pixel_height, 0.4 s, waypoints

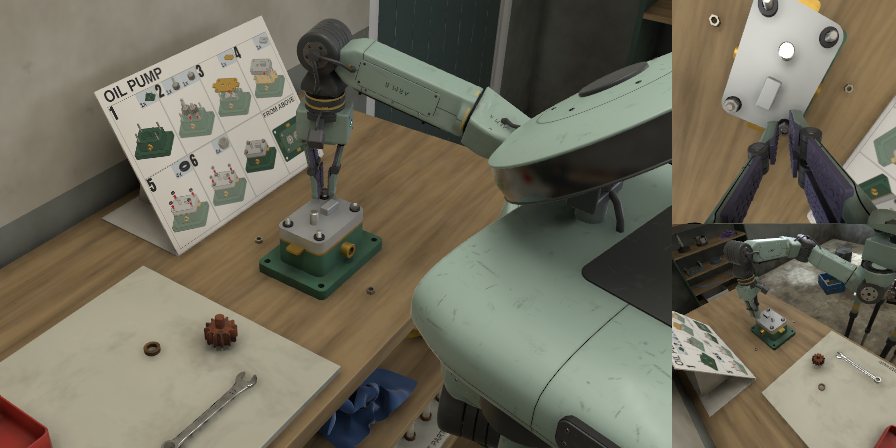R -12 736 1168, 0 100 0, -98 0 19, 11. Base. Camera 848, 1 57 82, 100 -1 0

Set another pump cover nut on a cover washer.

R324184112500603500489 B500500500
